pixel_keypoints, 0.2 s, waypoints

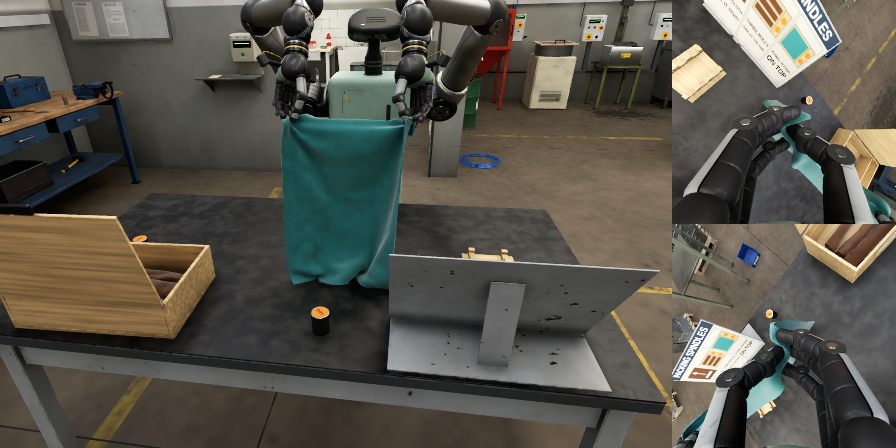R -105 -256 1020, -5 99 -9, -59 4 81, 3, tips 0 -8 144, 23 0 143, 0 13 147, -23 1 144. L 172 -239 980, -7 100 -7, -80 -10 -59, 3, tips 0 12 144, 23 8 142, 0 -9 147, -23 2 145. Base. Camera 666, -3 -89 -46

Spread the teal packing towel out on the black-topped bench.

R458268498457338501453341496t500513493i500499500m500488496r500499500 L576269498571343500576345496t500480490i500502498m500513495r500508496 B499500500
